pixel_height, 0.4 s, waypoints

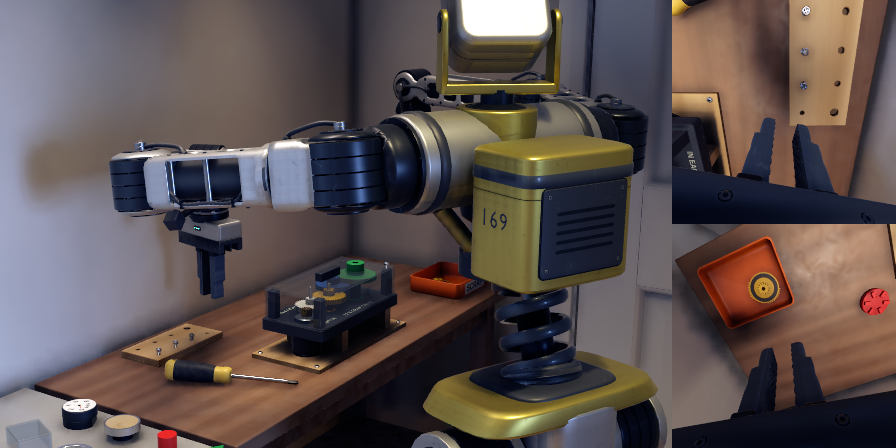R 147 412 1942, 0 100 0, -69 0 -73, 16. L -204 502 1620, 0 100 0, -69 1 72, 19. Base. Camera 600, 0 24 97, 100 0 0

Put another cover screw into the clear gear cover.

R411193187 L190311060500464501500 B500500500
